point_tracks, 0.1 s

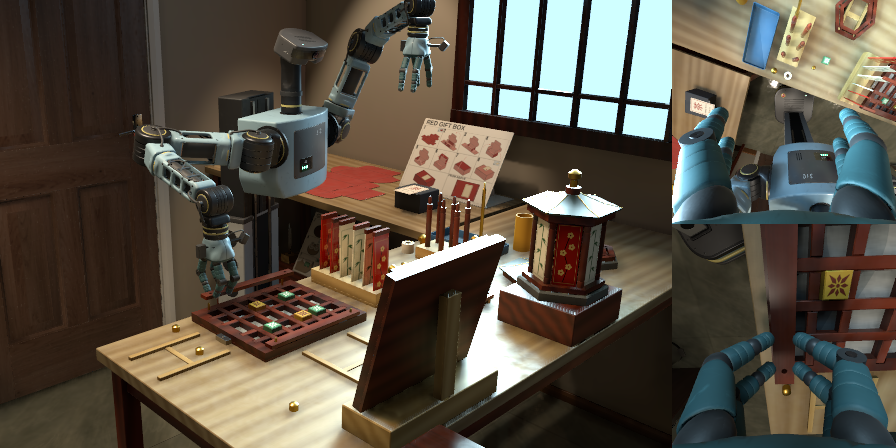R -283 157 1780, -1 95 30, 68 22 -70, 18, tips 19 -17 129, 19 17 129, -19 17 129, -19 -17 129. L 228 -400 2126, -2 95 31, -44 27 -86, 112, tips 19 66 131, 19 -66 131, -19 -66 131, -19 66 131. Base. Camera 765, 2 -95 -30
0: (215.2, 241.0, 1.744)
1: (212.9, 286.0, 1.793)
2: (221.8, 290.5, 1.766)
3: (0.019, -0.017, 0.129)
4: (0.019, 0.017, 0.129)
5: (-0.019, 0.017, 0.129)
6: (-0.019, -0.017, 0.129)
10: (416.6, 40.9, 2.089)
11: (406.2, 86.3, 2.070)
12: (422.3, 81.4, 2.182)
13: (0.019, 0.066, 0.131)
14: (0.019, -0.066, 0.131)
15: (-0.019, -0.066, 0.131)
16: (-0.019, 0.066, 0.131)
base: (0.000, 0.000, 0.000)

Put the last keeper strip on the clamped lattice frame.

0: (213.4, 244.8, 1.747)
1: (212.5, 290.4, 1.792)
2: (218.0, 293.2, 1.776)
3: (0.019, -0.002, 0.124)
4: (0.019, -0.006, 0.118)
5: (-0.019, -0.007, 0.118)
6: (-0.019, 0.008, 0.118)
10: (416.7, 40.9, 2.089)
11: (406.3, 86.3, 2.069)
12: (422.5, 81.5, 2.182)
